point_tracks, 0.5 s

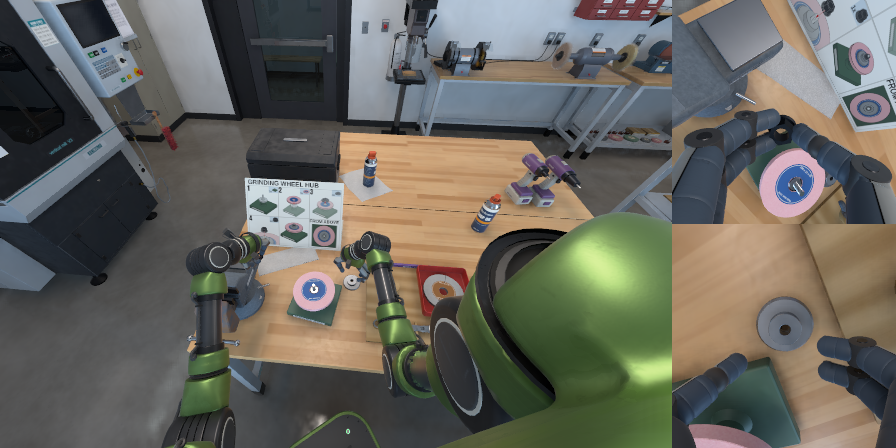R 60 194 975, 0 68 73, 89 33 -31, 56, tips 0 -39 139, 12 34 135, -12 35 136. L -250 101 816, -2 30 95, 67 -70 24, 10, tips 0 15 144, 12 -12 147, -12 -13 147. Base. Camera 1835, 0 -68 -74
0: (351.9, 254.9, 0.888)
1: (341.6, 269.5, 0.987)
2: (359.6, 277.2, 0.963)
3: (0.000, -0.039, 0.139)
4: (0.012, 0.034, 0.135)
5: (-0.012, 0.035, 0.136)
10: (245.5, 246.5, 0.701)
11: (260.7, 251.1, 0.819)
12: (253.8, 257.9, 0.812)
13: (0.000, 0.015, 0.144)
14: (0.012, -0.012, 0.147)
15: (-0.012, -0.013, 0.147)
base: (0.000, 0.000, 0.000)

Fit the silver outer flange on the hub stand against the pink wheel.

0: (352.5, 257.4, 0.901)
1: (344.2, 272.2, 0.998)
2: (358.3, 278.3, 0.980)
3: (0.000, -0.029, 0.129)
4: (0.012, 0.028, 0.131)
5: (-0.012, 0.028, 0.130)
10: (245.4, 246.5, 0.701)
11: (259.5, 252.2, 0.818)
12: (254.9, 256.8, 0.813)
13: (0.000, 0.006, 0.141)
14: (0.012, -0.005, 0.143)
15: (-0.012, -0.004, 0.143)
